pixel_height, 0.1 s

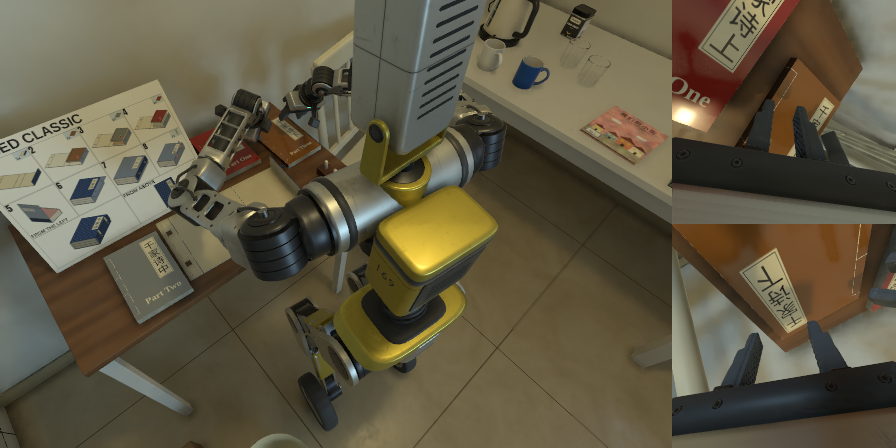R -97 766 945, -47 82 31, -80 -25 -54, 52. L -185 766 865, -1 86 51, 34 -48 81, 23. Base. Camera 821, 5 82 57, 100 -6 0

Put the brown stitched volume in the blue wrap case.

R293119055500500500500 L262135054499499500500 B500500500
